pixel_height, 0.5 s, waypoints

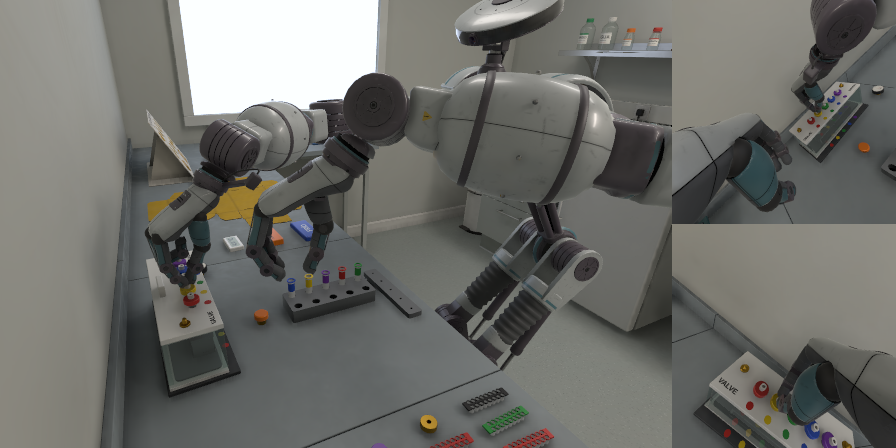R -275 388 639, 0 100 -2, -82 -1 -57, 0, tips 20 51 151, 25 65 152, 9 55 79. L -62 296 530, 0 100 -1, 99 0 16, 26, tips 22 -35 153, 34 -81 155, 9 -81 155. Base. Camera 544, 0 40 92, 100 -1 0

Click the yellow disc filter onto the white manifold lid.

R184277155502500499500t502505498i500496499m500500506 L291264246500500500501t500500500m500500500 B500500500
